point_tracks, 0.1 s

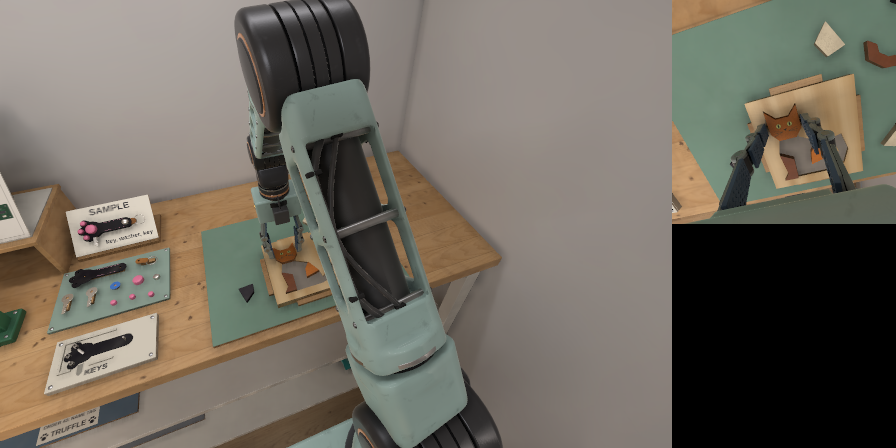R -132 58 793, 0 71 70, 94 -25 25, 59. Base. Camera 654, 0 -71 -71
0: (277.4, 211.0, 0.709)
1: (268.0, 249.9, 0.783)
2: (298.2, 241.7, 0.803)
base: (0.000, 0.000, 0.000)

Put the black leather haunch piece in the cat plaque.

0: (282.9, 201.9, 0.710)
1: (272.9, 241.0, 0.786)
2: (303.3, 234.1, 0.803)
